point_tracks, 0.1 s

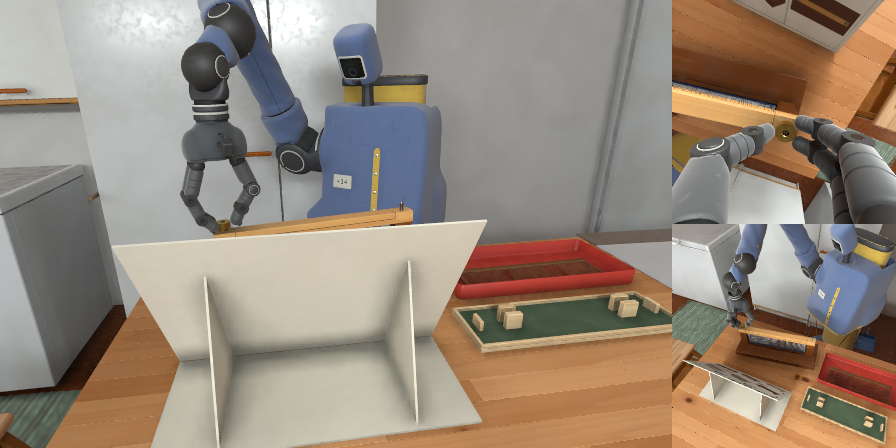R -211 -13 775, 2 94 34, -89 17 -42, 24, tips 0 -24 176, 15 23 178, -15 22 178. Base. Camera 1283, -2 -94 -33
0: (215.0, 152.5, 0.735)
1: (234.0, 214.3, 0.785)
2: (210.6, 218.2, 0.766)
3: (0.000, -0.024, 0.176)
4: (0.015, 0.023, 0.178)
5: (-0.015, 0.022, 0.178)
base: (0.000, 0.000, 0.000)

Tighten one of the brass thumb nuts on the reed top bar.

0: (214.7, 152.4, 0.734)
1: (232.1, 214.5, 0.783)
2: (212.2, 217.8, 0.767)
3: (0.000, -0.020, 0.176)
4: (0.015, 0.019, 0.178)
5: (-0.015, 0.018, 0.178)
